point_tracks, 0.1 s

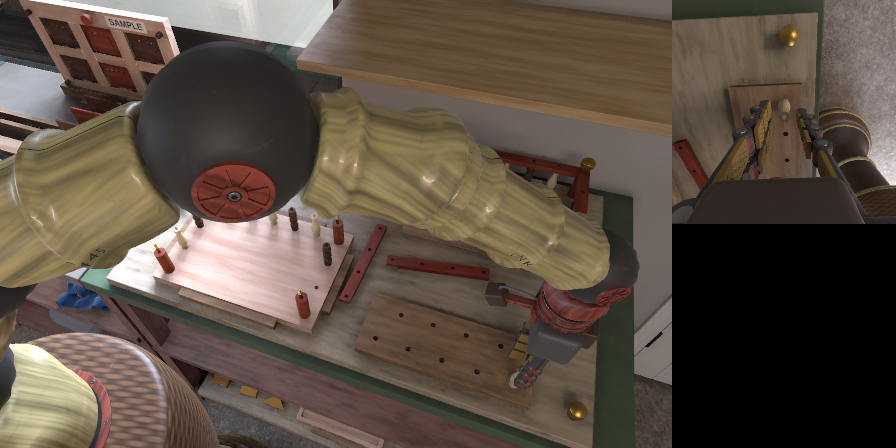R 291 219 719, 5 63 78, -36 73 -57, 32. Camera 1623, -5 -63 -77
0: (548.3, 329.9, 0.626)
1: (526.5, 350.2, 0.734)
2: (522.1, 380.9, 0.705)

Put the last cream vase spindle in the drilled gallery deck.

0: (545.2, 333.9, 0.636)
1: (522.8, 362.4, 0.735)
2: (521.1, 374.1, 0.723)
